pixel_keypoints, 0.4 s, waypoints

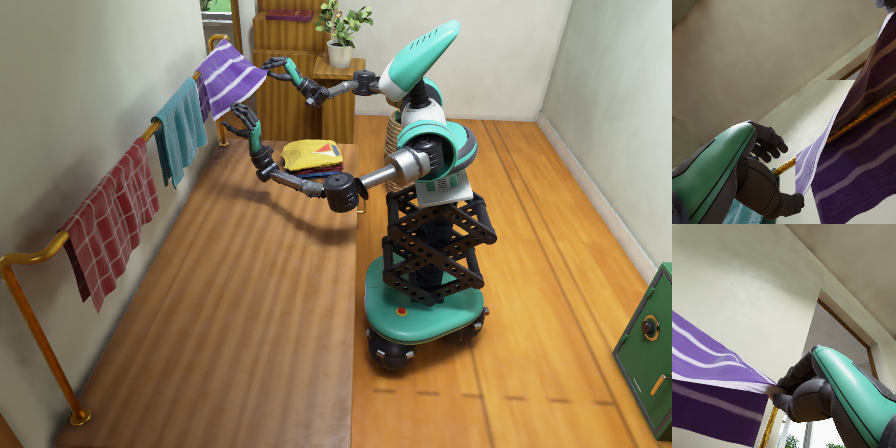R -255 -554 1717, -100 -4 6, 0 -81 -59, 0, tips 16 41 124, 21 52 126, 4 48 126, -13 47 122, -28 49 109. L -337 -349 1537, -84 -47 -26, -54 67 52, 57, tips 15 -11 125, 21 -83 125, 4 -83 126, -12 -83 122, -28 -85 109. Base. Camera 1737, 2 -81 -59

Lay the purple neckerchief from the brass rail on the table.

R461269500t503529486i498482492m500491495r500500500l500501500 L417362497378348499390316496t500500500i500499500m500500500r500500500l500501500 B500500500
